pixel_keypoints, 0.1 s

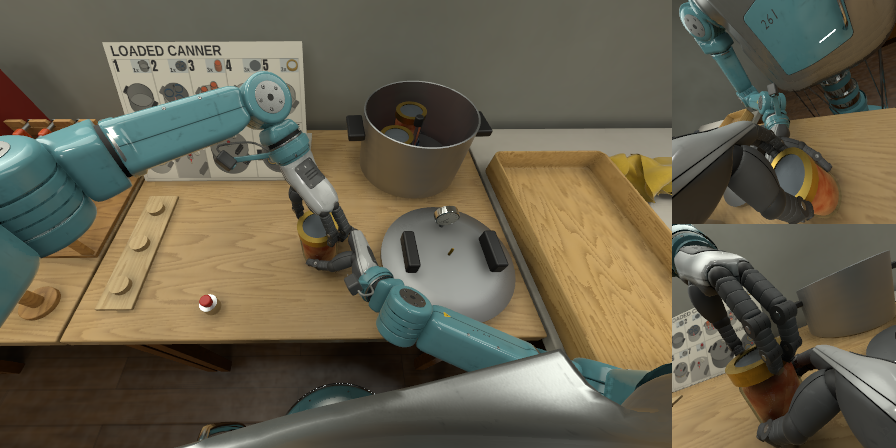R -33 45 562, -84 -1 54, 34 -78 53, 67, tips 15 8 124, 24 89 126, 6 90 125. L -34 3 504, 0 57 82, -76 -53 37, 68, tips 17 -5 125, 24 -88 125, 6 -88 125. Base. Camera 1321, 0 -57 -82

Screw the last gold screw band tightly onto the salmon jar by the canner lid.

R536536501476553507490511494t502533494i499484500m500483498 L476435501469484501493521501t501468496i499516499m500516497 B500500500
